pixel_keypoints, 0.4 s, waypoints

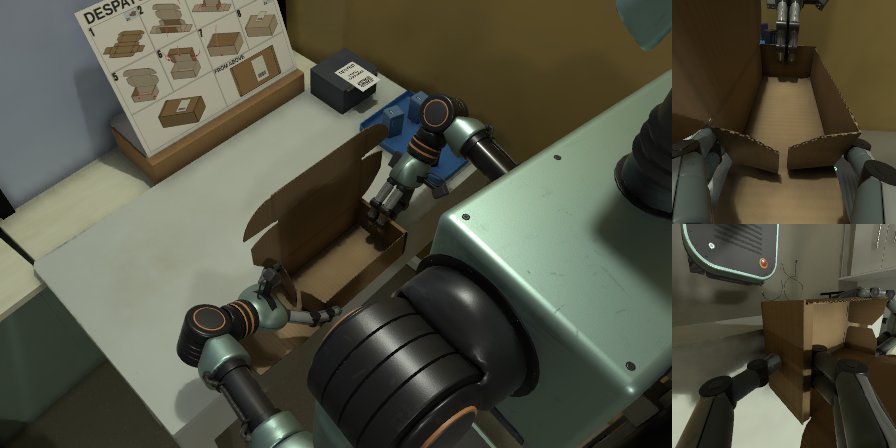R 89 -3 1109, -44 82 38, -55 9 -83, 10, tips 0 -12 143, 12 15 146, -12 15 146. L -52 115 1025, 61 -21 76, 71 57 -41, 115, tips 0 67 146, 12 -66 147, -12 -64 147. Base. Camera 926, 3 -60 -80

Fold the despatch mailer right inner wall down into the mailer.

R578415507548493497543494504t500502501i500493498m500493498 L423627500494627503447565497t500493502i500503501m500510502 B500500500
